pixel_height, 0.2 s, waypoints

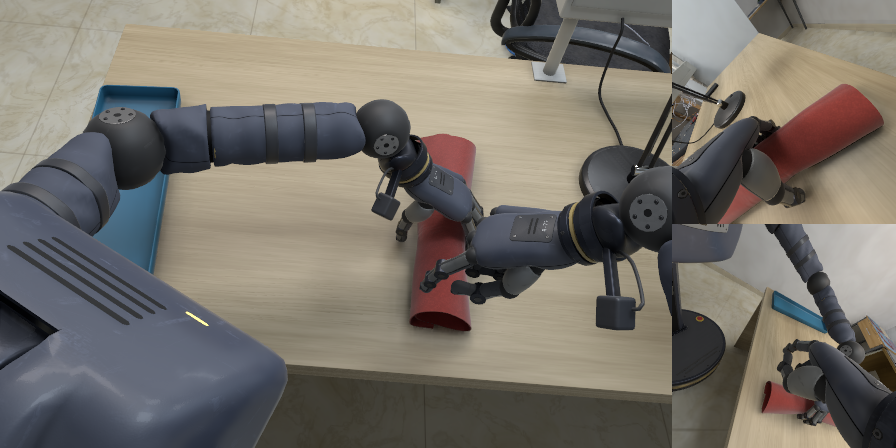R 207 627 370, 0 100 0, -93 0 37, 0, tips 33 78 94, 29 110 121, 5 40 64, -10 38 58, -22 37 55. L 201 802 565, 1 100 0, -99 1 14, 81, tips 15 1 124, 21 -95 125, 4 -95 125, -12 -95 122, -28 -96 107. Camera 821, 6 81 59, 100 -7 0

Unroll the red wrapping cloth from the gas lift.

R484294194500501500500t501501500i500501500m500500500r500500500l500500500 L439225054500500500501t500500500i500500500m500500500r500500500l500500500
